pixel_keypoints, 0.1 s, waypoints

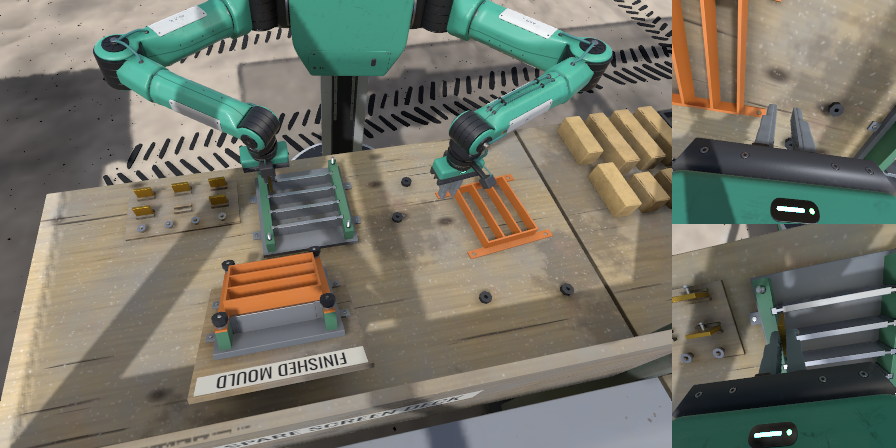R -174 -122 1077, -4 41 91, 98 -16 11, 7. L 284 -82 1051, -2 54 84, -95 25 -17, 19. Base. Camera 953, 1 -54 -84

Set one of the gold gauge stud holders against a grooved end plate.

R427398509429436509436435508 L622404500 B500500500
